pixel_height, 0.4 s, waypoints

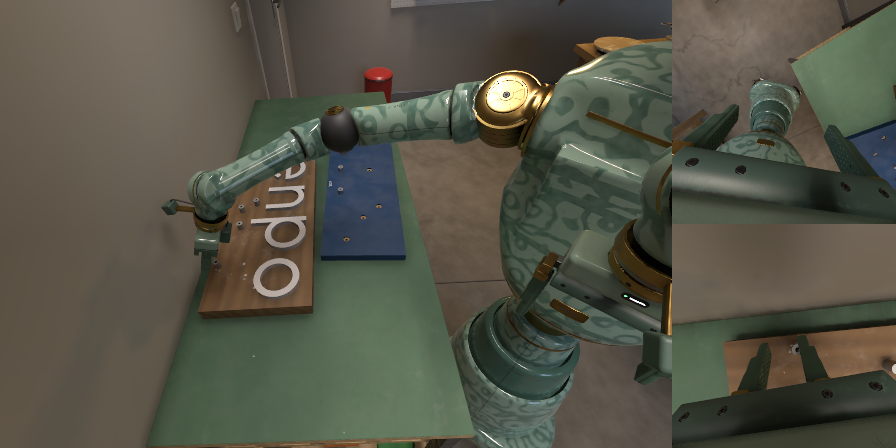R -343 607 478, -36 93 -8, -14 3 99, 35. L 251 364 160, 0 100 0, -75 0 66, 110. Base. Camera 698, -4 73 69, 100 6 0

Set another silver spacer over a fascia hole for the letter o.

R214259064500501501500 L581334333 B500500500
